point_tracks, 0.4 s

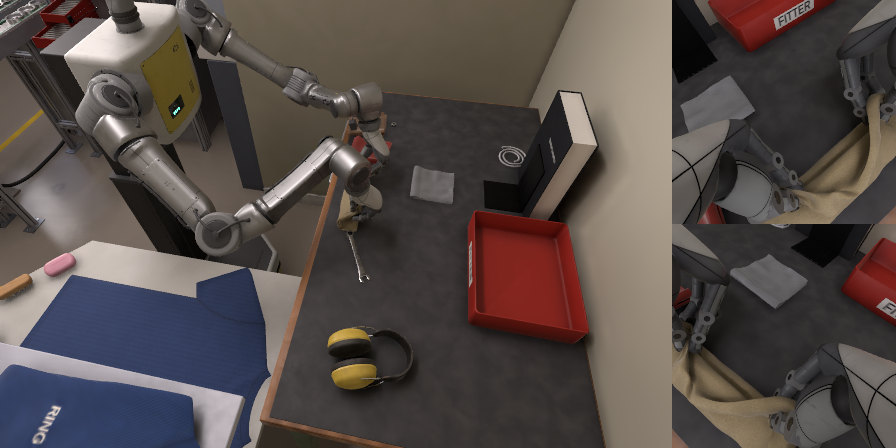R 55 -41 1112, -40 39 83, 92 23 33, 0, tips 18 48 133, 26 59 136, 7 58 135, -11 53 132. L 82 -158 1206, -44 60 67, -85 -52 -9, 0, tips 17 -44 135, 29 -53 135, 8 -54 136, -11 -48 129. Base. Camera 1820, -1 -62 -78
0: (374.1, 189.4, 1.012)
1: (351.0, 207.8, 1.109)
2: (357.2, 209.5, 1.115)
3: (0.018, 0.048, 0.133)
4: (0.026, 0.059, 0.136)
5: (0.007, 0.058, 0.135)
6: (-0.011, 0.053, 0.132)
10: (381.5, 144.0, 1.126)
11: (358.7, 170.5, 1.205)
12: (364.1, 174.0, 1.207)
13: (0.017, -0.044, 0.135)
14: (0.029, -0.053, 0.135)
15: (0.008, -0.054, 0.136)
16: (-0.011, -0.048, 0.129)
base: (0.000, 0.000, 0.000)

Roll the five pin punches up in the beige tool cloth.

0: (377.6, 191.7, 1.015)
1: (352.2, 208.7, 1.110)
2: (358.3, 210.6, 1.117)
3: (0.020, 0.068, 0.123)
4: (0.022, 0.043, 0.129)
5: (0.006, 0.052, 0.132)
10: (384.7, 145.5, 1.129)
11: (360.0, 170.7, 1.207)
12: (365.3, 174.4, 1.209)
13: (0.020, -0.072, 0.122)
14: (0.020, -0.038, 0.129)
15: (0.006, -0.045, 0.131)
